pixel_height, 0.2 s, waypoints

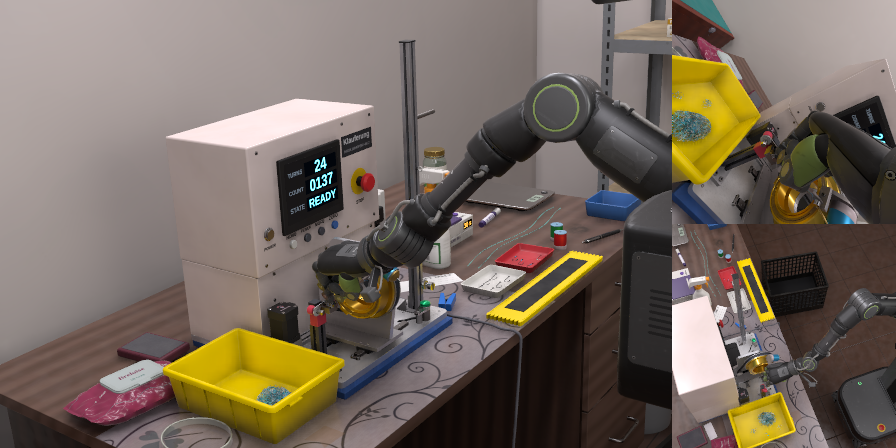R -42 597 1386, -11 90 41, -80 -33 50, 0, tips 23 46 76, 21 53 110, 6 50 71, -12 47 64, -27 44 58. Camera 763, -2 32 95, 100 6 0

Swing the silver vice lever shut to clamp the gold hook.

R332291174500500500501t501501501i500500500m500500500r500500500l500500500
